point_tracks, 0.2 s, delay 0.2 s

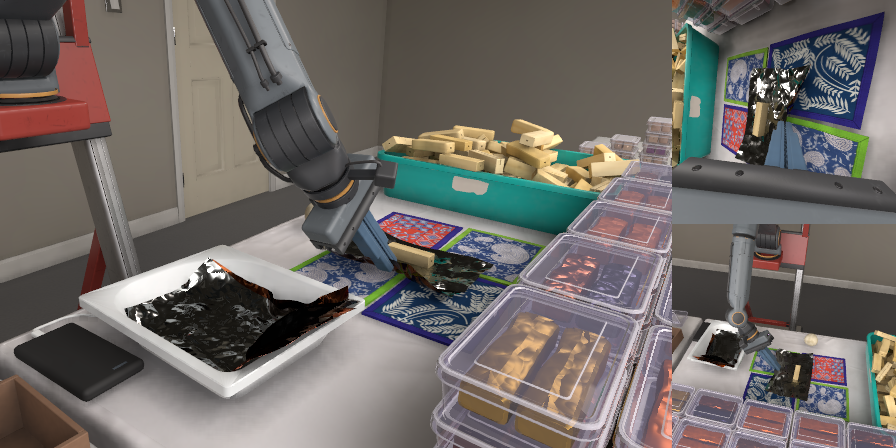R 73 54 782, 44 59 68, -46 80 -39, 2. Camera 352, 4 -94 -34
0: (350.6, 210.8, 0.700)
1: (387.1, 253.4, 0.786)
2: (380.9, 265.3, 0.778)

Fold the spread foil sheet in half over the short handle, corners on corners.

0: (354.8, 189.1, 0.694)
1: (390.0, 235.4, 0.780)
2: (382.9, 248.5, 0.770)
